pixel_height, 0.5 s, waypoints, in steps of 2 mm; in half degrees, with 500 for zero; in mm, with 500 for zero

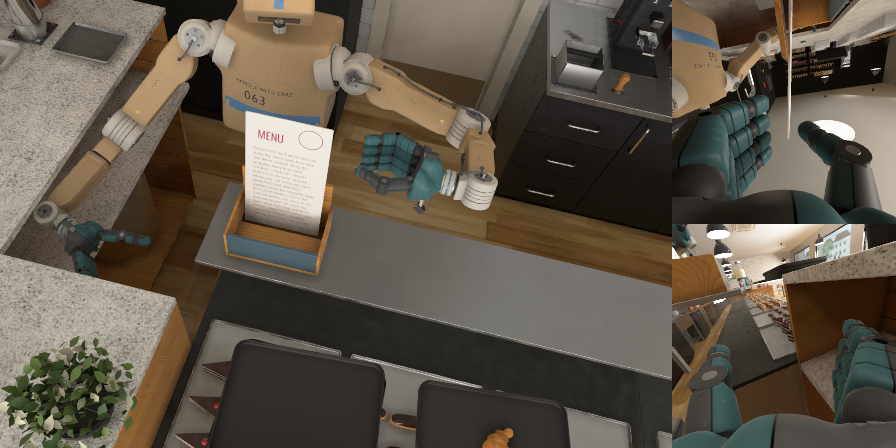R -481 1404 769, 84 7 -54, -54 21 -81, 156, tips 0 -96 181, 43 93 184, 14 93 184, -14 93 184, -43 93 184. L 173 1003 858, -96 4 27, -28 -15 -95, 40, tips 0 34 180, 43 -31 183, 14 -31 183, -14 -31 183, -43 -31 183. Camera 2516, 8 83 56, 100 -9 0

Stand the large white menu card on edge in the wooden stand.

done
